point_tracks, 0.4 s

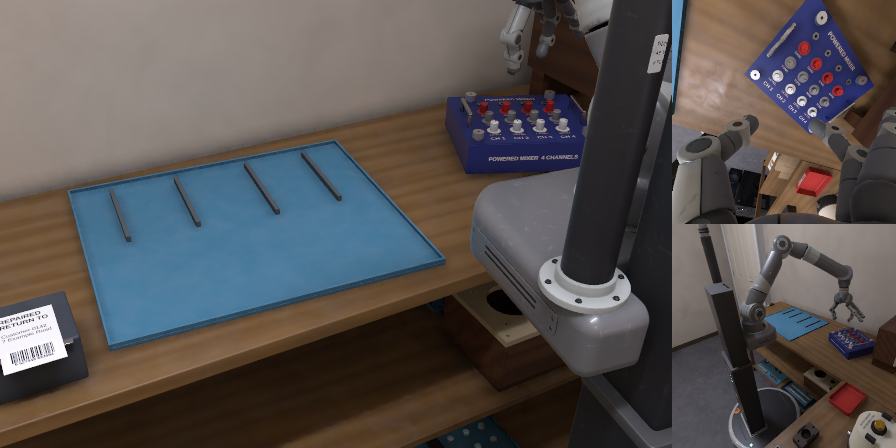R 353 -311 1420, 2 82 57, 69 -43 59, 69, tips 0 -47 176, 30 125 157, 0 45 178, -30 124 157. Base. Camera 1549, 0 -84 -55
0: (536.2, -12.4, 1.352)
1: (514.5, 60.3, 1.394)
2: (541.1, 45.7, 1.446)
3: (0.000, -0.047, 0.176)
4: (0.030, 0.125, 0.157)
5: (0.000, 0.045, 0.178)
6: (-0.030, 0.124, 0.157)
base: (0.000, 0.000, 0.000)

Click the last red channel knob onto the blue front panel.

done
